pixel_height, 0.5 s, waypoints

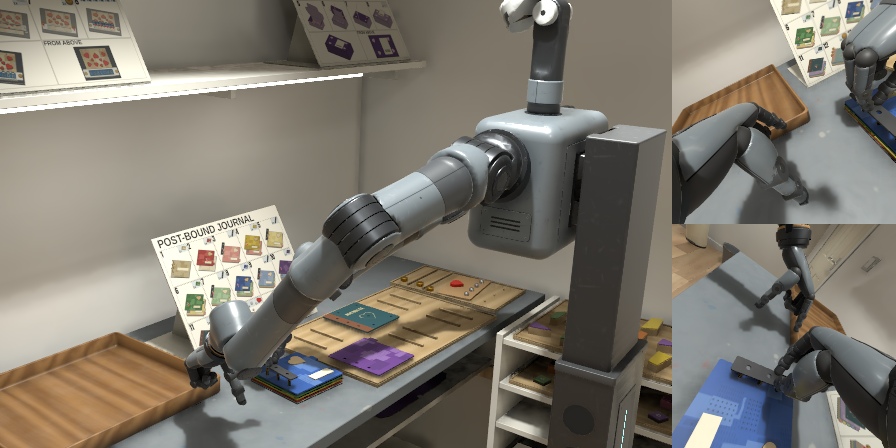R -116 738 1567, -4 100 -3, -82 -5 -57, 0, tips 17 37 123, 24 54 125, 6 45 63, -13 42 57. L -203 745 1439, 17 97 19, 79 -1 -61, 64, tips 17 9 123, 28 -100 125, 6 -44 75, -13 -40 66. Base. Camera 806, 1 27 96, 100 -3 0

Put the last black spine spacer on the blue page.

R272361061498499494501t502511496i499488495m500500500r500499501 L219388061500500500501t500500500i500499500m500500500r500500500
